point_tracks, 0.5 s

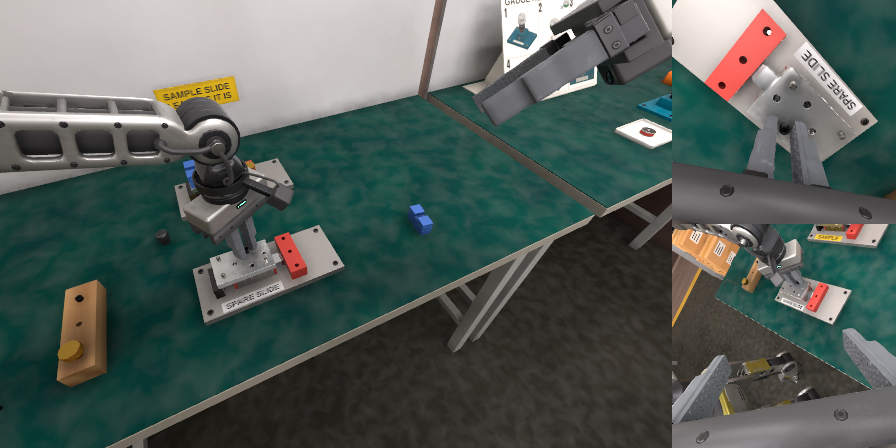R 145 -112 292, -74 47 48, 31 -39 87, 110. L -148 37 517, 0 69 72, -53 61 -58, 15. Base. Camera 1286, 0 -69 -73
0: (651.8, -5.8, 0.234)
1: (502.9, 105.3, 0.235)
2: (485.6, 97.5, 0.348)
10: (225.2, 189.2, 0.430)
11: (236.1, 252.8, 0.507)
12: (251.0, 238.9, 0.527)
base: (0.000, 0.000, 0.000)

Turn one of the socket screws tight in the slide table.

0: (652.2, -6.2, 0.234)
1: (503.1, 105.0, 0.235)
2: (485.7, 97.2, 0.348)
10: (224.6, 189.6, 0.429)
11: (246.9, 253.4, 0.506)
12: (240.0, 239.1, 0.526)
